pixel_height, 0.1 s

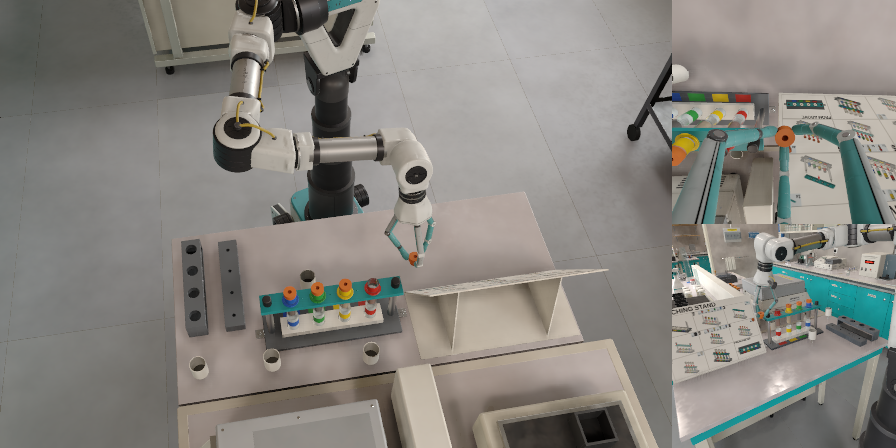R 200 1417 854, 11 97 -20, 94 -17 -30, 24, tips 0 -18 198, 17 10 199, -15 9 199. Base. Camera 1624, 1 83 56, 100 -1 0

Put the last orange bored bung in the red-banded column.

R391263228497500500485t500513496i482490494m519490493 B500500500
